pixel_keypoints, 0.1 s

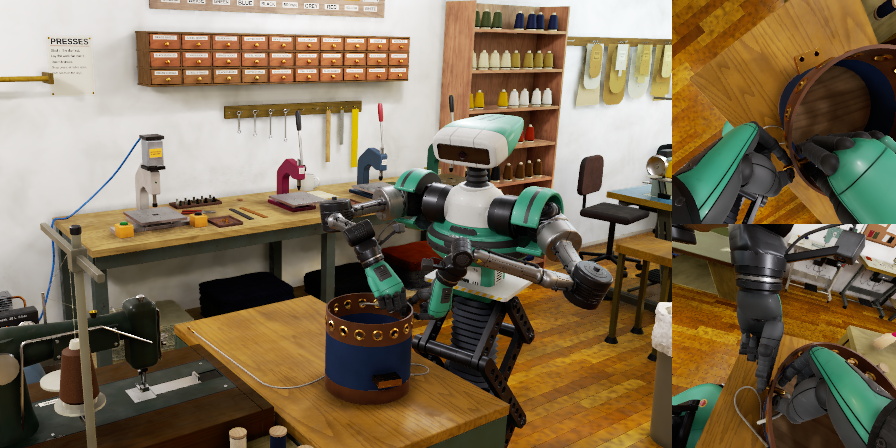R 161 218 1817, 24 82 52, 40 41 -82, 5, tips 15 32 124, 16 61 126, 6 44 68, -10 41 60, -21 40 55. L 192 219 1829, -61 26 75, -18 -97 18, 0, tips 15 -37 124, 17 -55 126, 7 -45 63, -10 -42 56, -22 -42 51. Base. Camera 1708, 2 -97 -25

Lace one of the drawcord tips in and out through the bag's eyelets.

R551570499559622497563628501t499499500i500500500m500500502r500499505l501498503 L610614501574618502577633501t501488496i502513495m500500500r500500500l500500500 B500500500
